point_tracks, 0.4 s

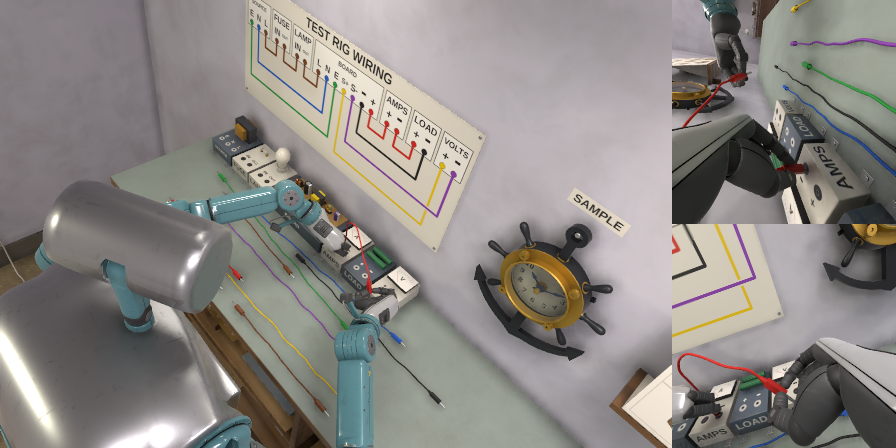R 78 158 1246, -31 -29 91, 95 -12 28, 0, tips 17 35 106, 19 57 108, 6 44 65. L 17 62 1398, 38 31 87, -66 -57 49, 0, tips 12 -40 123, 19 -59 126, 7 -45 63. Base. Camera 1136, 13 -67 -73
0: (388.4, 312.7, 1.138)
1: (364.1, 290.6, 1.244)
2: (372.2, 289.2, 1.249)
3: (0.017, 0.035, 0.106)
4: (0.019, 0.057, 0.108)
5: (0.006, 0.044, 0.065)
10: (323.3, 233.2, 1.293)
11: (338.8, 244.3, 1.403)
12: (343.8, 248.8, 1.393)
13: (0.012, -0.040, 0.123)
14: (0.019, -0.059, 0.126)
15: (0.007, -0.045, 0.063)
base: (0.000, 0.000, 0.000)

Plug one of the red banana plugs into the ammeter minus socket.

0: (388.4, 312.5, 1.139)
1: (364.2, 290.4, 1.245)
2: (372.3, 289.0, 1.251)
3: (0.018, 0.038, 0.105)
4: (0.019, 0.054, 0.106)
5: (0.006, 0.045, 0.065)
10: (322.4, 236.6, 1.303)
11: (337.1, 247.5, 1.413)
12: (342.1, 252.1, 1.404)
13: (0.018, -0.058, 0.115)
14: (0.020, -0.039, 0.117)
15: (0.007, -0.044, 0.063)
